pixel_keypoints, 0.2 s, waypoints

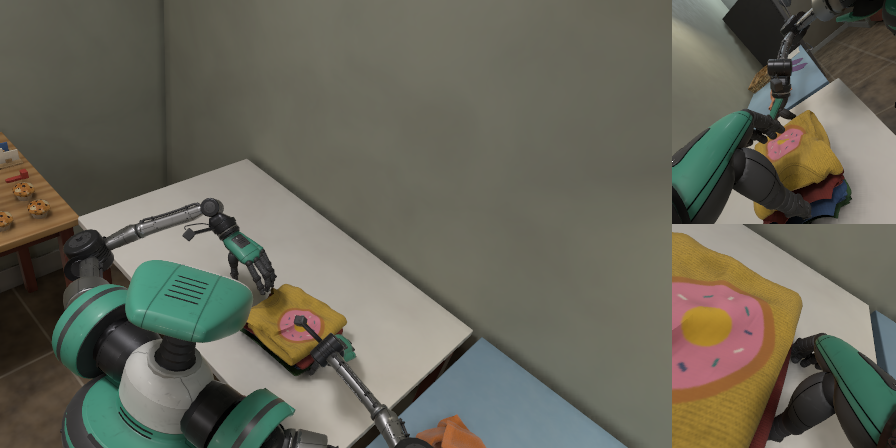R -27 368 1444, -33 65 69, 64 -39 66, 93, tips 15 -7 124, 21 101 125, 4 101 125, -12 102 122, -28 101 104. L -229 158 1409, 10 89 45, -79 -20 58, 93, tips 15 7 124, 21 -101 125, 4 -101 125, -12 -101 122, -28 -100 105. Base. Camera 1197, 18 -77 -61

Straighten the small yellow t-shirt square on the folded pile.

R502666502472718500501681503t500499499i499501500m501501500r500499500l499500501 L405529500399580498427595502t500500500i500499500m499499500r500500500l500499500 B500500500
